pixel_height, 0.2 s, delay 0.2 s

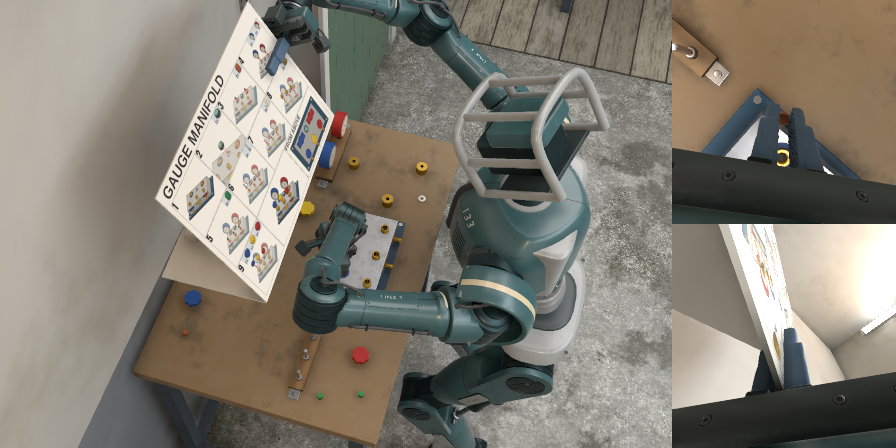R -133 1143 1047, -27 0 -96, 83 -50 -24, 3. L -56 1699 946, -30 95 -6, -21 0 98, 11. Base. Camera 1784, -1 85 53, 100 1 0

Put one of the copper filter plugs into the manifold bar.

R268066643498500500497 L340264080500500500490
